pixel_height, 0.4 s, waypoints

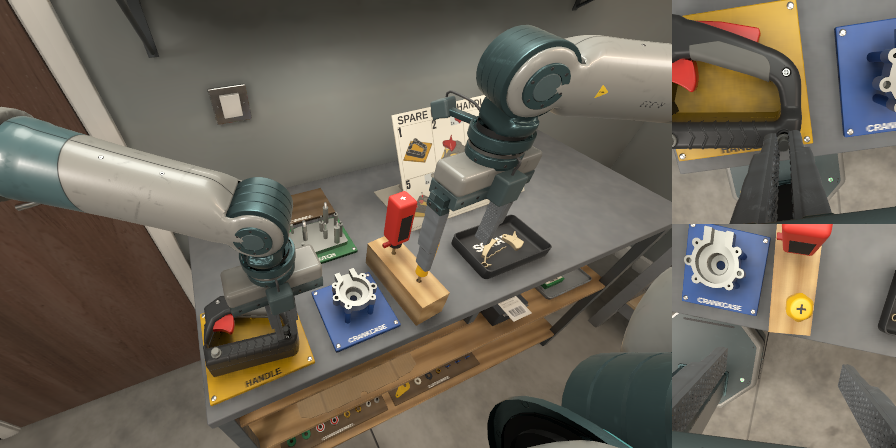R 187 365 322, 1 100 0, 90 0 44, 110. L -86 495 254, 0 100 0, 92 0 39, 11. Base. Head -24 44. Camera 596, 0 70 72, 100 0 0

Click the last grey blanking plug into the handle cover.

R454246231 L285331086500500500489 B500500500
